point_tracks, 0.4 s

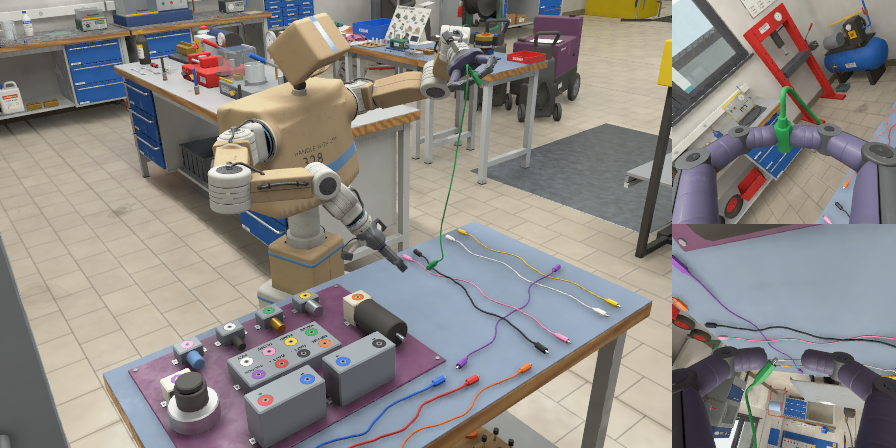R 156 104 1486, 64 67 39, -30 -25 92, 26, tips 0 -21 130, 0 21 131. L 313 -320 1350, 6 55 -84, -81 51 27, 6, tips 0 12 129, 0 -11 130. Base. Camera 906, -4 -90 -44
0: (368.6, 233.1, 1.439)
1: (402.7, 268.6, 1.464)
2: (395.2, 262.7, 1.507)
3: (0.000, -0.021, 0.130)
4: (0.000, 0.021, 0.131)
10: (463.5, 61.1, 1.450)
11: (471.2, 82.1, 1.354)
12: (481.5, 75.3, 1.347)
13: (0.000, 0.012, 0.129)
14: (0.000, -0.011, 0.130)
base: (0.000, 0.000, 0.000)

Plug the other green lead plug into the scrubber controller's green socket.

0: (373.0, 237.6, 1.454)
1: (404.4, 272.4, 1.490)
2: (404.9, 258.8, 1.524)
3: (0.000, -0.022, 0.130)
4: (0.000, 0.022, 0.130)
10: (463.8, 64.6, 1.456)
11: (475.9, 87.9, 1.363)
12: (483.3, 82.0, 1.357)
13: (0.000, -0.009, 0.112)
14: (0.000, 0.023, 0.098)
base: (0.000, 0.000, 0.001)
